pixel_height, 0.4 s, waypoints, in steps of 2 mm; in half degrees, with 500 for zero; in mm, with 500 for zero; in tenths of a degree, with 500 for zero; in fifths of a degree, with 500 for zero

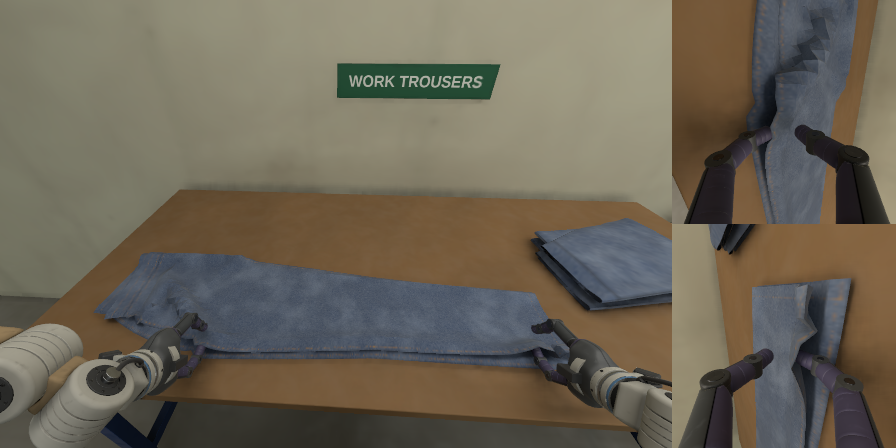R 395 496 300, 5 58 82, -4 82 -58, 22, tips 0 -20 146, 0 19 147. L -267 495 304, 4 67 74, 4 -74 67, 23, tips 0 20 146, 0 -20 147. Base. Head 3 35. Camera 1338, 0 58 81, 100 0 0

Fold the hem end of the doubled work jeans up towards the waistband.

R538342421500500500499t500500500i500500500 L199338422t500500500i500500500 B500500500 E500500
